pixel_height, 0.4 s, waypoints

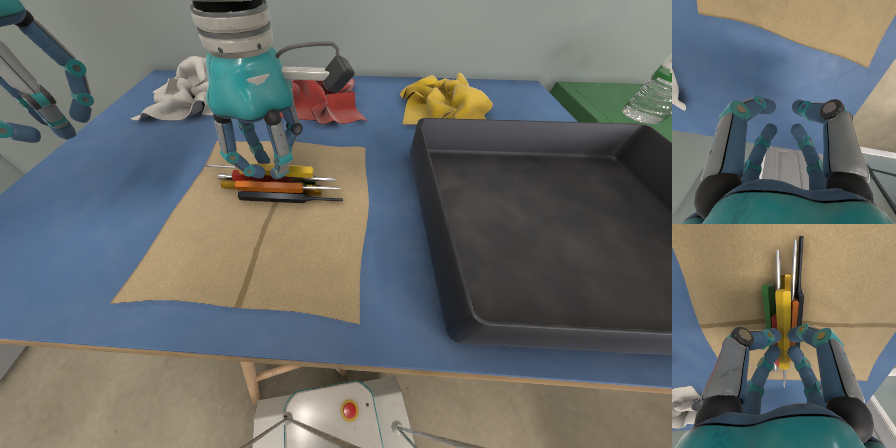R -84 205 258, 0 100 -2, -76 -1 -65, 16, tips 0 -14 122, 15 0 122, 0 15 122, -15 0 122. L -284 135 239, 0 100 0, 82 0 -57, 29, tips 0 21 123, 21 0 123, 0 -21 123, -21 0 123. Base. Head -9 52. Camera 253, 0 79 62, 100 0 0

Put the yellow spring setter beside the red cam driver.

R269163047500500500508t500497500i503500500m500503500r497500500 L050118118500501500499t500500500i500500500m500500500r500500500 B499500500
